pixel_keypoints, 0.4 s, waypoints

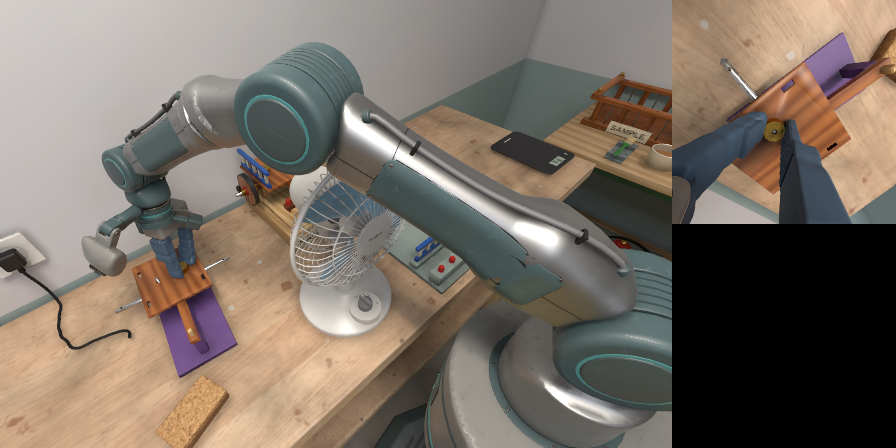R -340 99 711, 0 81 59, -32 55 -77, 23. Base. Camera 658, -4 -71 -70

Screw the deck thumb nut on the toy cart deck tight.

R325502499344564489336570519 B500500500
